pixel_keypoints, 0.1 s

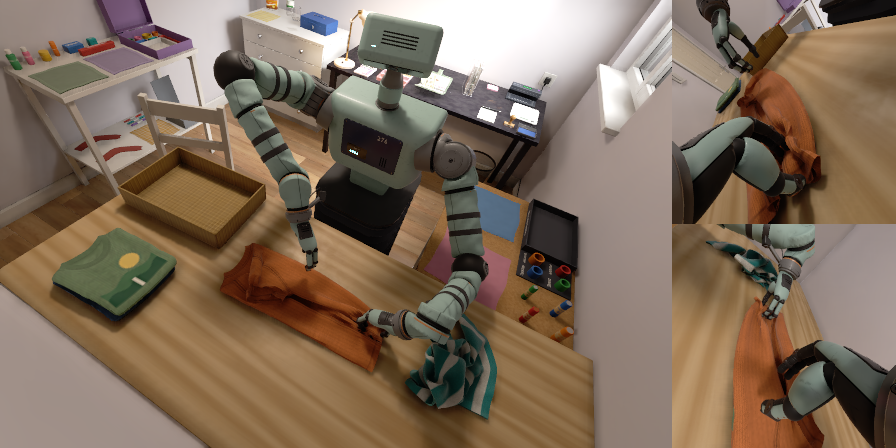R -76 89 846, -12 65 75, 35 73 -58, 40, tips 13 13 105, 18 66 105, 3 66 105. L 98 273 816, -12 65 75, 90 39 -19, 36, tips 13 -15 104, 18 -63 105, 3 -64 105. Base. Camera 794, 12 -65 -75

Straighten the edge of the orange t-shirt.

R473505500467533503475564497t500499501i500500500 L547625500543660503530652498t501483497i500511498m500505498 B500500500
